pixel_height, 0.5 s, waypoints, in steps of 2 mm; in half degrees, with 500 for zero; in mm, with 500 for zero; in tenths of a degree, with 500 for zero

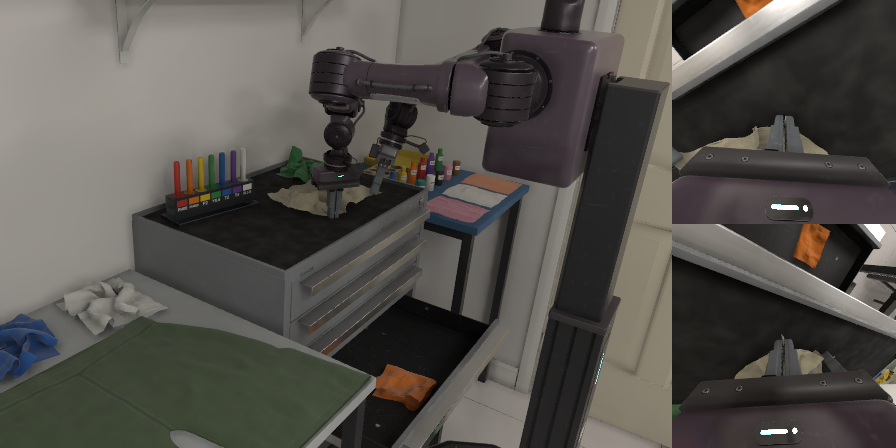R 138 539 1529, -27 93 -25, -7 -27 -96, 2. L 30 572 1429, -1 100 3, -90 0 -43, 3. Base. Camera 1545, 3 39 92, 100 -7 0

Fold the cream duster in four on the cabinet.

R373189503500500500498 L332211488500500500501 B500500500
